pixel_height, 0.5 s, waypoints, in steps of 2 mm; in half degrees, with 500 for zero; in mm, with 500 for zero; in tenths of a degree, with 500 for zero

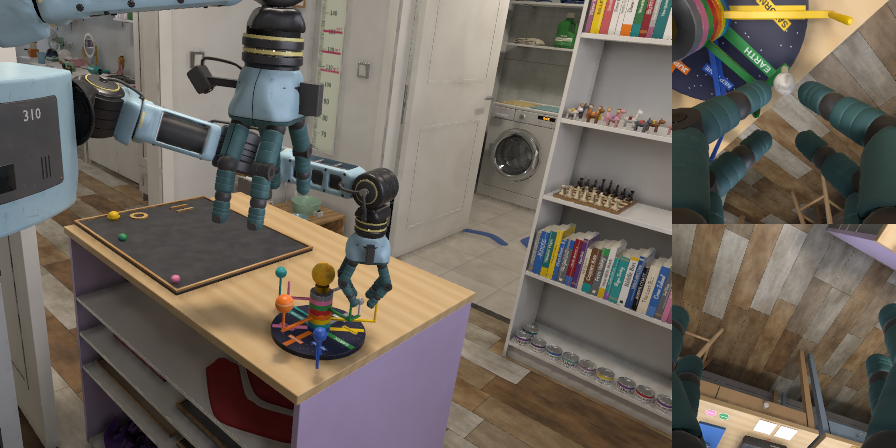R -59 181 554, 0 100 0, 30 0 96, 112, tips 19 -66 131, 19 66 131, -19 66 131, -19 -66 131. L 96 497 939, 0 100 0, 100 0 3, 15, tips 18 16 131, 19 -15 131, -19 -16 131, -19 16 131. Base. Camera 1400, 3 35 94, 100 -9 0

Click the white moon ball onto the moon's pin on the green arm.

R265195609500500500500 L361300447500500500501t500500500i500499500m500499500r500500500 B500500500
